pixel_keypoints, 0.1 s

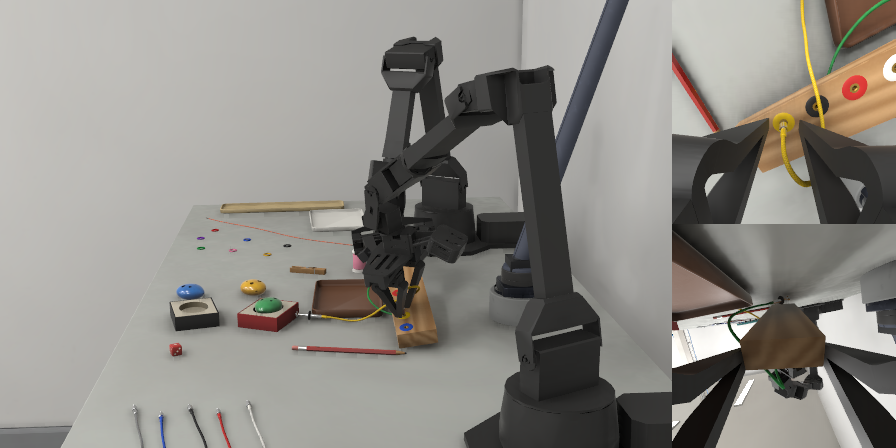R 110 63 1614, 5 41 -91, 99 -16 -2, 60. L 105 127 1441, 17 88 44, 48 -46 75, 27. Camera 527, -2 -97 -24

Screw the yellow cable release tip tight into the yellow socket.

R555510500541558500583547500 L555520500572608501560634498
